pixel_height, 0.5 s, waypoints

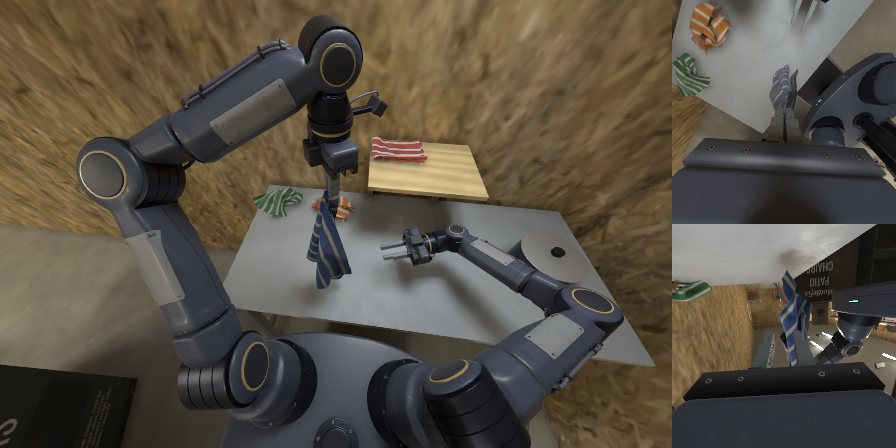R 161 629 375, -98 17 -12, 12 0 -99, 27. L -8 314 335, 0 100 0, 41 0 -91, 2. Base. Head 8 52. Camera 791, 0 79 61, 100 0 0

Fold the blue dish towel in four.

L331188477500500500498 B500500500 E499500
